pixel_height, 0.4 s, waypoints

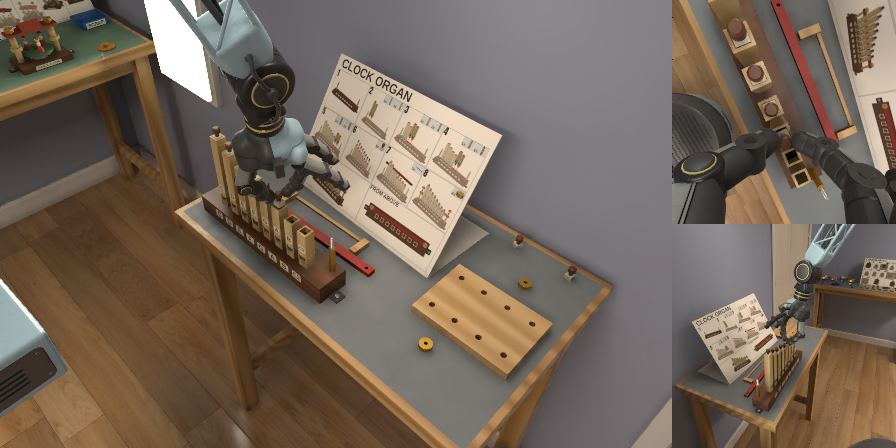R -108 616 749, 0 96 27, 94 -9 32, 11, tips 0 -17 176, 30 116 164, 0 18 178, -30 115 164. Camera 796, 0 68 73, 100 0 0

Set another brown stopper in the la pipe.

R276194170500500500489t500502500i500500500m500497500r500500500
